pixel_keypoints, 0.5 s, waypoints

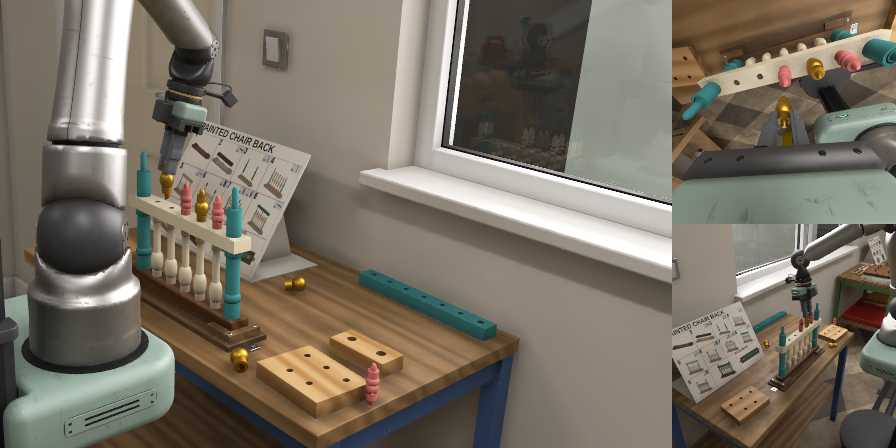R -305 -105 1457, -26 95 17, 58 30 -76, 16. Base. Camera 657, 7 -95 -31

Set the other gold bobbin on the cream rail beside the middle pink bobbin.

R354330538336420534339424542 B500500500
